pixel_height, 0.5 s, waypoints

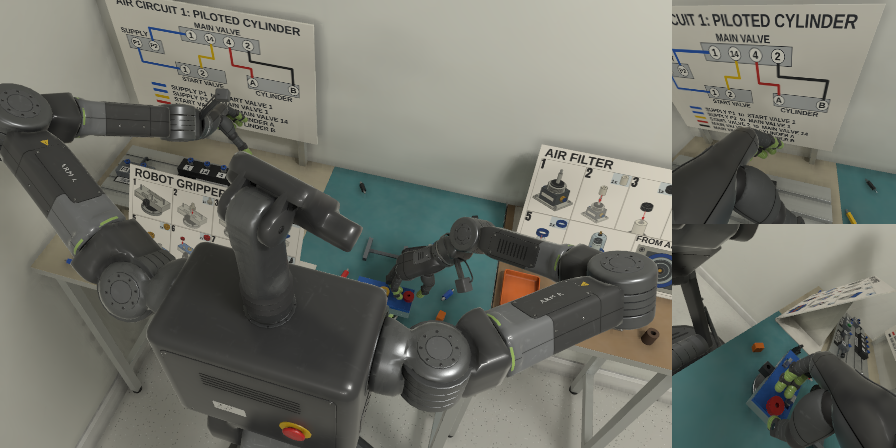R 165 1063 680, 0 100 0, -100 0 10, 29, tips 15 25 125, 24 69 126, 6 69 125, -10 41 66, -21 39 60. L -211 887 995, 57 81 13, 22 0 -98, 96, tips 15 12 123, 21 -106 124, 4 -106 125, -13 -107 122, -28 -104 102. Base. Camera 1159, 0 77 64, 100 0 0

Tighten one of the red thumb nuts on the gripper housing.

R408293086500404501499t499500500i500500500m500500500r500500499l501500499 L243135270500500500500 B500500500
